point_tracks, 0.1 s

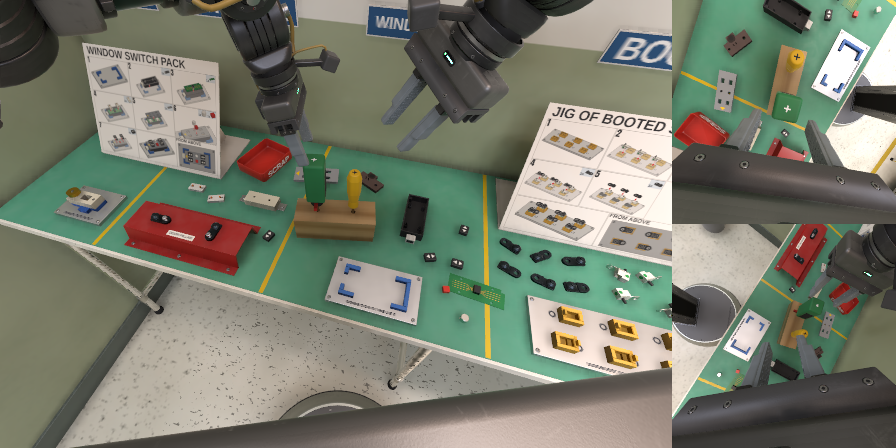R 86 -128 396, -45 44 78, -43 -87 24, 35. L -60 -145 552, 23 59 77, -5 80 -60, 62. Base. Head -6 53. Camera 607, 0 -60 -80
0: (471.0, 48.3, 0.302)
1: (408.8, 144.8, 0.389)
2: (389.2, 112.3, 0.402)
10: (279.2, 85.0, 0.459)
11: (300.6, 160.5, 0.527)
12: (305.6, 132.5, 0.576)
base: (0.000, 0.000, 0.000)
head: (-0.112, 0.925)

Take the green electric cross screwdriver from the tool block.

0: (470.9, 48.4, 0.303)
1: (408.8, 144.7, 0.389)
2: (389.2, 112.3, 0.403)
10: (279.3, 85.1, 0.459)
11: (300.6, 160.5, 0.528)
12: (305.6, 132.6, 0.577)
base: (0.000, 0.000, -0.001)
